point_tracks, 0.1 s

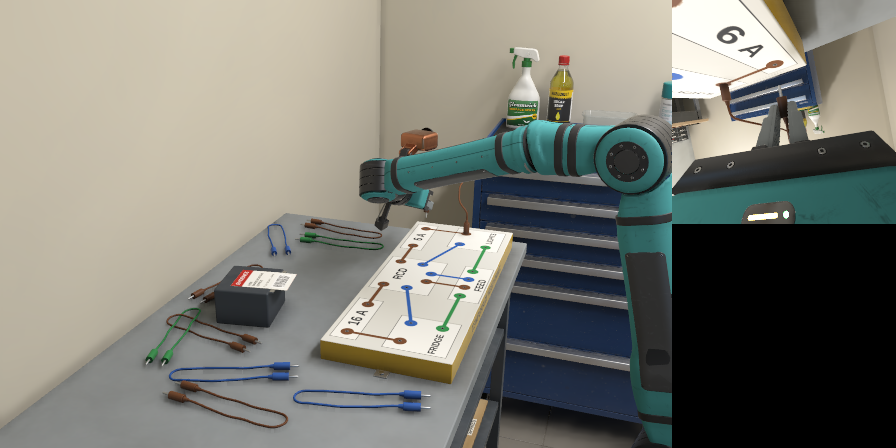R 215 -48 1800, 55 20 81, -79 -21 58, 12. Base. Camera 703, -1 -93 -35
0: (400.2, 191.2, 1.702)
1: (429.5, 204.3, 1.790)
2: (418.1, 201.8, 1.809)
base: (0.000, 0.000, 0.000)

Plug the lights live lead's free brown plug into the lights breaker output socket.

0: (400.2, 193.1, 1.704)
1: (427.3, 205.6, 1.796)
2: (420.3, 204.0, 1.808)
